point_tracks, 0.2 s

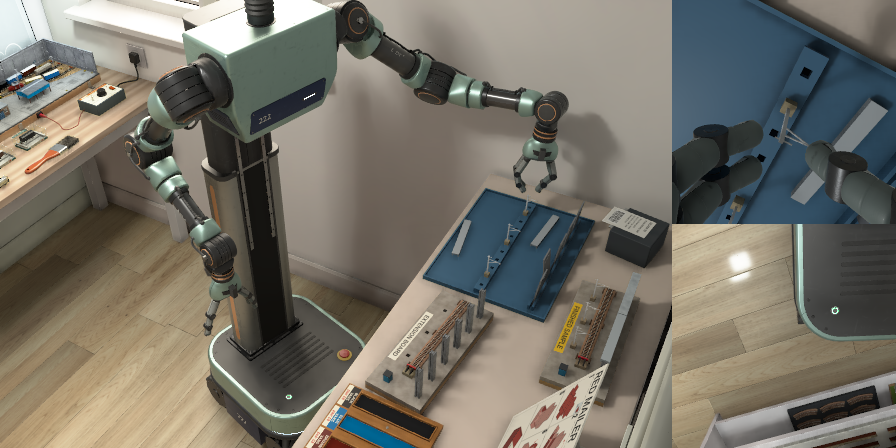R -283 245 2022, 3 77 64, 72 -46 51, 126, tips 0 -75 146, 12 74 147, -12 74 147. L 526 -102 2042, -7 81 58, 99 14 -7, 24, tips 0 21 146, 12 -20 146, -12 -20 147. Base. Camera 2139, -4 -77 -64
0: (223.4, 282.5, 1.945)
1: (207.1, 329.4, 1.984)
2: (250.5, 300.7, 2.060)
3: (0.000, -0.075, 0.146)
4: (0.012, 0.074, 0.147)
5: (-0.012, 0.074, 0.147)
10: (539.9, 146.4, 1.973)
11: (538.1, 186.2, 2.040)
12: (521.6, 184.0, 2.043)
13: (0.000, 0.021, 0.146)
14: (0.012, -0.020, 0.146)
15: (-0.012, -0.020, 0.147)
base: (0.000, 0.000, 0.000)

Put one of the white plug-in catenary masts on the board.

0: (223.4, 282.5, 1.945)
1: (207.1, 329.3, 1.984)
2: (250.5, 300.7, 2.060)
10: (539.3, 151.3, 1.984)
11: (537.7, 191.0, 2.051)
12: (521.3, 188.9, 2.054)
13: (0.000, 0.021, 0.145)
